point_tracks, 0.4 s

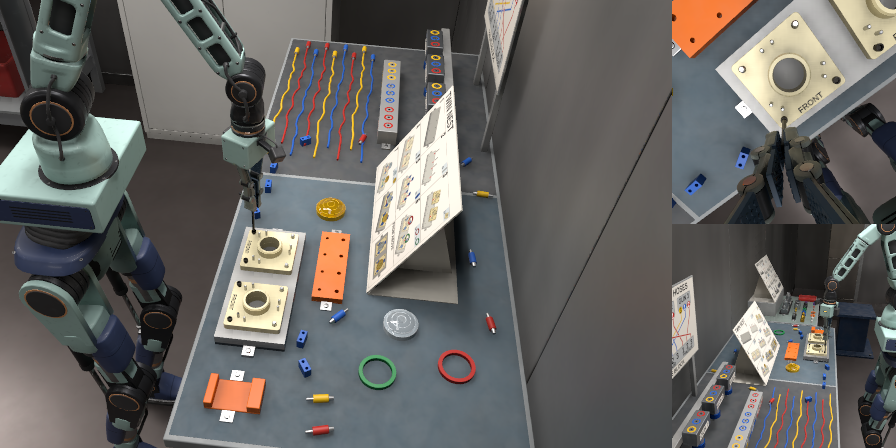R -174 -50 1272, -5 72 69, -49 59 -65, 4. Base. Camera 1001, 4 -71 -70
0: (249.0, 153.4, 1.189)
1: (254.8, 196.0, 1.280)
2: (248.3, 202.4, 1.264)
base: (0.000, 0.000, 0.000)

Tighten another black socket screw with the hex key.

0: (249.4, 156.9, 1.194)
1: (255.0, 199.6, 1.284)
2: (248.6, 204.6, 1.272)
